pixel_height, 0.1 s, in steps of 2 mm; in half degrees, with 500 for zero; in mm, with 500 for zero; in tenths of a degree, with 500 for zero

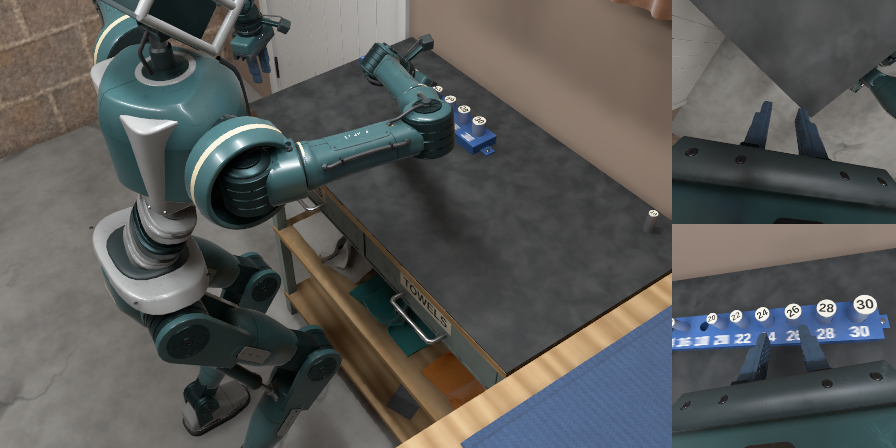R 148 995 1390, 53 71 46, 65 0 -76, 36. L -237 1019 1536, 8 100 5, -44 8 -89, 30. Base. Camera 1884, -4 71 71, 100 6 0

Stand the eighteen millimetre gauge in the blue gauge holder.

R442102445500506500500 L261072433 B500500500
